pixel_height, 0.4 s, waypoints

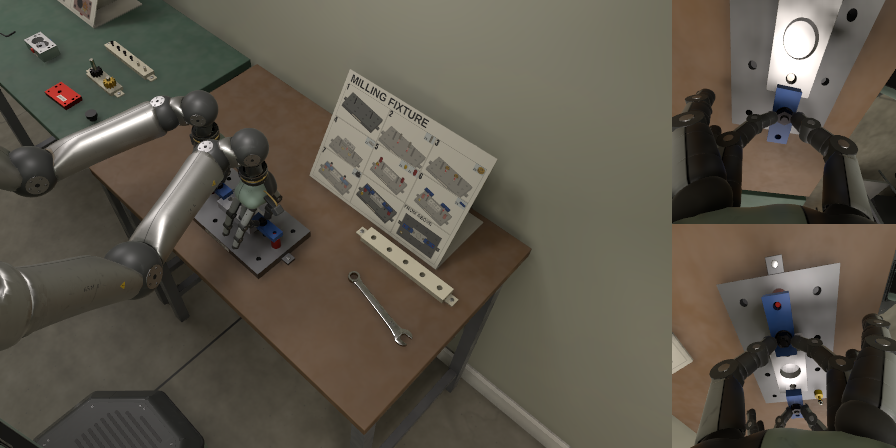R -172 1067 800, 0 100 0, -75 0 -66, 15, tips 0 -17 145, 23 89 139, 0 16 146, -23 83 143. L -286 1068 911, 0 100 0, -59 0 -81, 14, tips 0 17 145, 23 -82 143, 0 -15 146, -23 -84 142. Base. Camera 1158, 0 81 59, 100 0 0

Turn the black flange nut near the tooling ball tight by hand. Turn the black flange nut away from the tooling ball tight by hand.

R260216094500465500504t500497500i500500500m500503500r500501499 L217179094499465500504t500503500i500500500m500497500r500498499 B500500500
